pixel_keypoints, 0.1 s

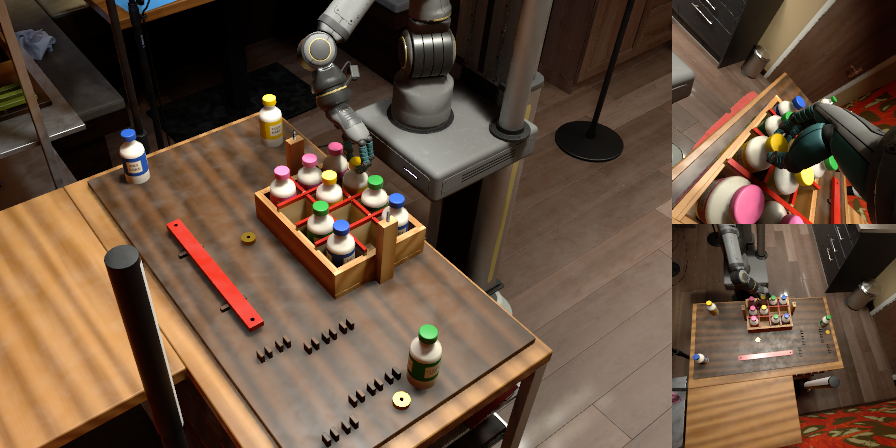R 37 -116 1346, 0 73 69, 58 56 -59, 20, tips 13 23 104, 21 56 106, 5 55 105. Base. Camera 977, 0 -73 -68

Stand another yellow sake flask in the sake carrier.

R520331503514405499522416506t502514495i499492497m500494498 B500500500
